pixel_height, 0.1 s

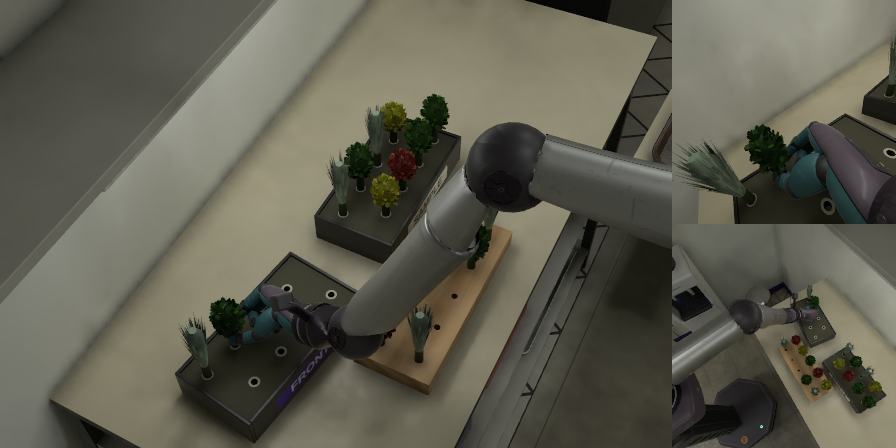R -222 1163 727, -78 61 -15, -16 4 99, 2, tips 15 34 124, 16 57 125, 7 44 66, -10 41 58, -21 39 53. Base. Camera 1257, -5 78 62, 100 6 0

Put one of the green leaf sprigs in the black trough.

R235335081500500500498t501508498i501492497m500500500r500500500l501500500
